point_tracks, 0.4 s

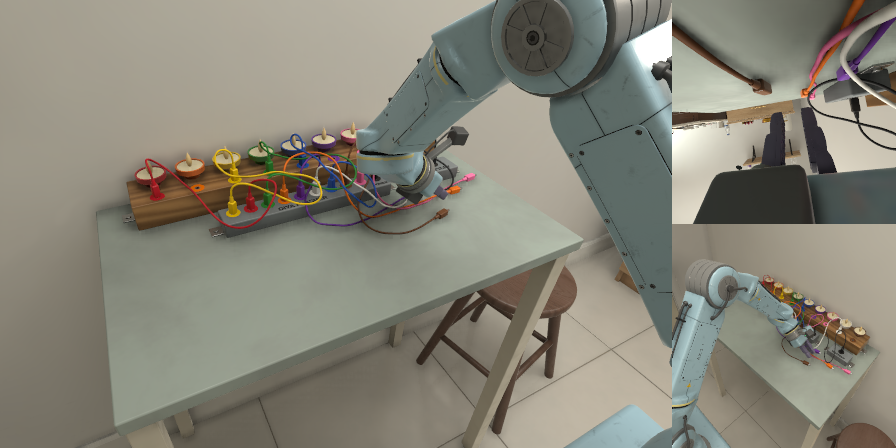R 191 -59 772, 61 27 74, -57 -50 65, 18. Base. Camera 1244, 2 -80 -60
0: (407.1, 167.0, 0.682)
1: (445.9, 195.8, 0.759)
2: (431.0, 186.5, 0.784)
base: (0.000, 0.000, 0.000)

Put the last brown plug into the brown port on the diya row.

0: (416.1, 188.7, 0.670)
1: (451.5, 213.2, 0.754)
2: (434.7, 204.2, 0.777)
